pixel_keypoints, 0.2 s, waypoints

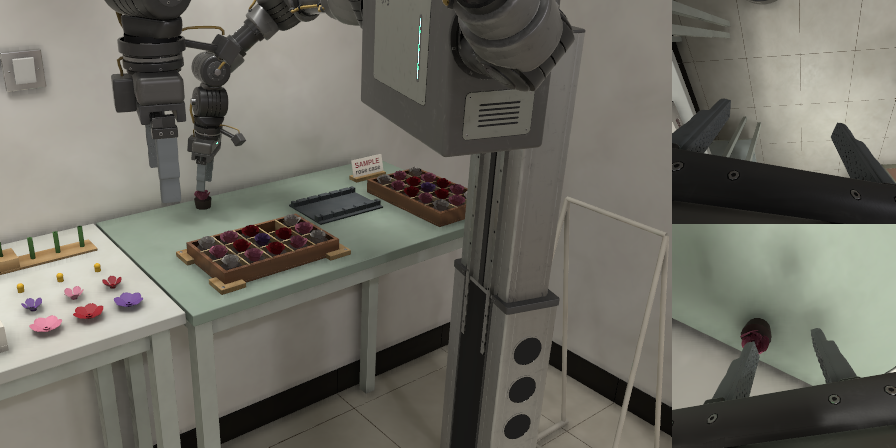R -333 -108 1845, -14 89 42, -9 41 -91, 58. L -197 -58 833, -1 92 40, 33 38 -86, 110. Base. Camera 738, 1 -92 -40

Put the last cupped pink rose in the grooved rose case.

R370363518372422517360436519 L318266500 B500500500
